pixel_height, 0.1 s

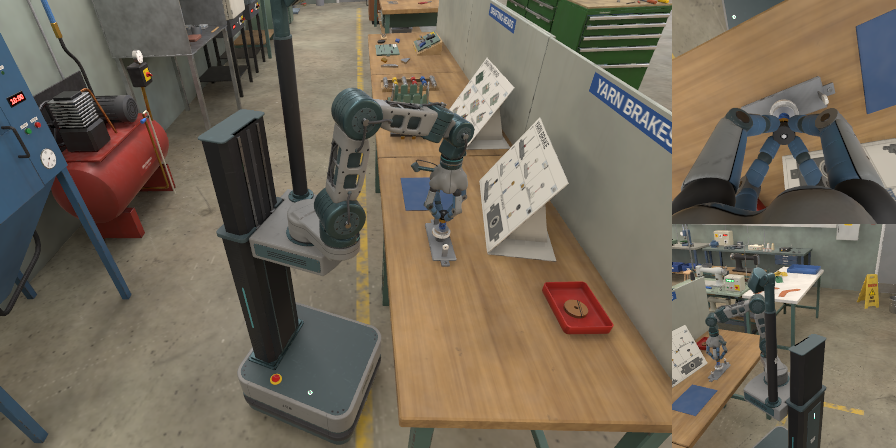R 289 711 970, 0 100 0, 94 0 35, 23, tips 0 -21 157, 21 0 157, 0 21 157, -21 0 157. Base. Camera 827, -3 61 79, 100 4 0

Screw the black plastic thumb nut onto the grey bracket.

R443212115500557500485t500514493i476501486m500475486r523501487
